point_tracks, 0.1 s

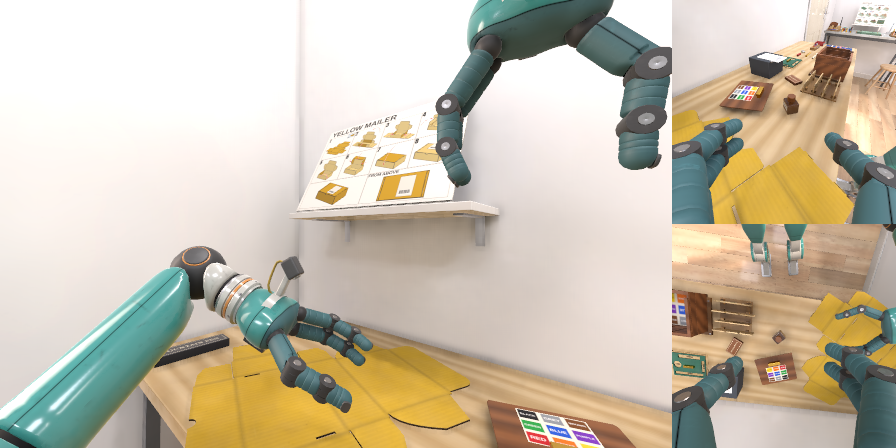R 151 -50 208, 0 100 -3, -86 1 51, 90, tips 0 -54 146, 12 52 147, -12 52 147. L 15 169 321, 87 44 -24, -26 -2 -97, 90, tips 0 54 146, 12 -53 147, -12 -53 147. Base. Head 31 -2. Camera 1095, 0 -100 3
0: (531.3, 1.4, 0.211)
1: (637.6, 144.8, 0.180)
2: (455.6, 165.2, 0.236)
3: (0.000, -0.054, 0.146)
4: (0.012, 0.052, 0.147)
5: (-0.012, 0.052, 0.147)
10: (265.0, 314.4, 0.350)
11: (335.7, 395.2, 0.268)
12: (356.6, 347.7, 0.374)
13: (0.000, 0.054, 0.146)
14: (0.012, -0.053, 0.147)
15: (-0.012, -0.053, 0.147)
base: (0.000, 0.000, 0.000)
head: (0.534, -0.026)

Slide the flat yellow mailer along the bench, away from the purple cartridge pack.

0: (530.2, 2.2, 0.211)
1: (636.3, 145.4, 0.180)
2: (455.0, 165.7, 0.236)
3: (0.000, -0.054, 0.145)
4: (0.012, 0.053, 0.147)
5: (-0.012, 0.053, 0.147)
10: (264.8, 314.5, 0.350)
11: (335.3, 395.3, 0.268)
12: (356.3, 347.6, 0.374)
base: (0.000, 0.025, -0.013)
